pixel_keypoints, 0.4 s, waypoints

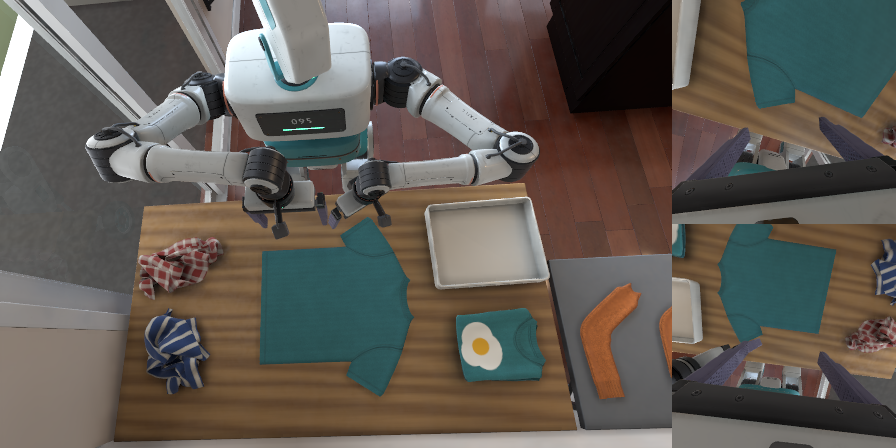R -96 -8 836, 7 30 95, -100 5 6, 128. L 48 -36 1007, -12 23 96, -82 52 -23, 128. Base. Camera 1899, -7 -30 -95

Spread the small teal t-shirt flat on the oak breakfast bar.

R447465500 L521456514497499518540458506 B500500500
